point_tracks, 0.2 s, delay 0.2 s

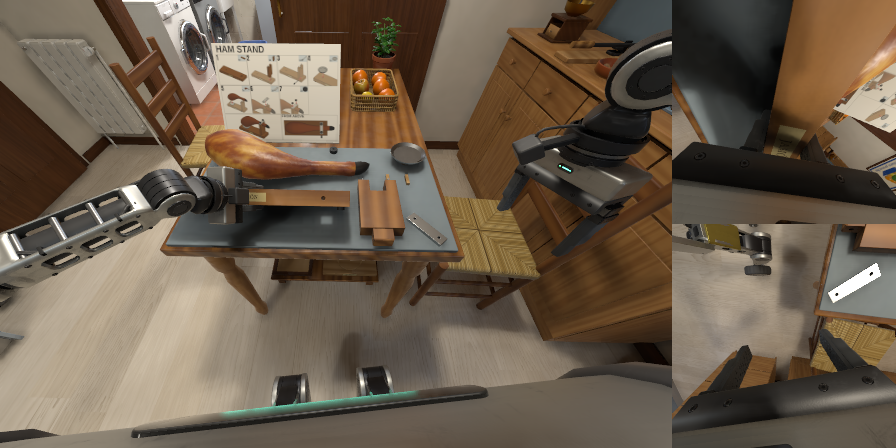R 315 0 369, 2 71 70, -29 -67 68, 95. L -192 -65 559, 35 -8 93, 2 -100 -9, 36. Base. Head -5 53. Camera 1268, 0 -60 -80
0: (586.7, 154.3, 0.285)
1: (565.8, 249.7, 0.330)
2: (502.7, 201.4, 0.409)
10: (214.7, 194.7, 0.447)
11: (256.0, 184.7, 0.557)
12: (256.3, 207.9, 0.562)
base: (0.000, 0.000, 0.000)
head: (-0.089, 0.926)

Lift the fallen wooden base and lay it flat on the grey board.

0: (476.1, 141.6, 0.333)
1: (464.6, 222.6, 0.381)
2: (437.6, 193.8, 0.445)
10: (216.6, 212.7, 0.455)
11: (256.3, 196.1, 0.558)
12: (257.1, 204.1, 0.565)
